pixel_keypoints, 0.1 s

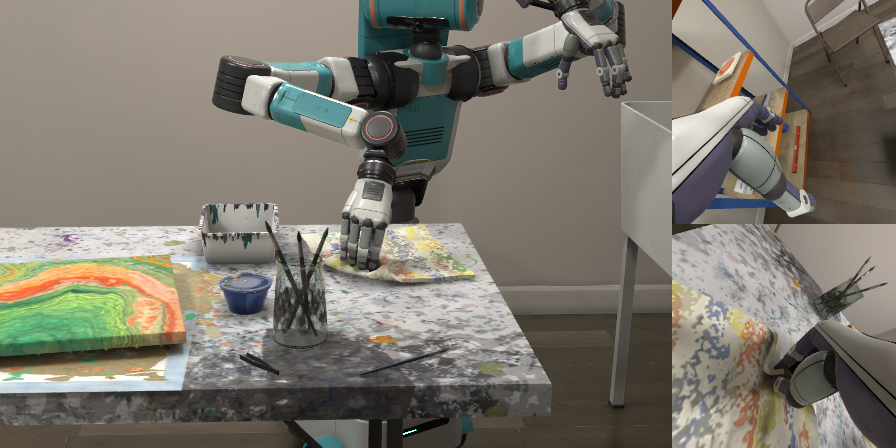R 56 64 1873, -14 95 27, -13 26 -96, 0, tips 15 42 120, 21 57 122, 4 56 122, -12 53 120, -27 74 108. L 442 -242 1976, 0 96 28, -57 -23 79, 93, tips 15 10 122, 21 -103 119, 4 -105 123, -13 -106 119, -28 -102 98. Camera 1355, 0 -96 -27

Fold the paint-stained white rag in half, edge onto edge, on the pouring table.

R544453500t501509497i500492498m500499500r500500500l500500500 L753193499726289499773302499
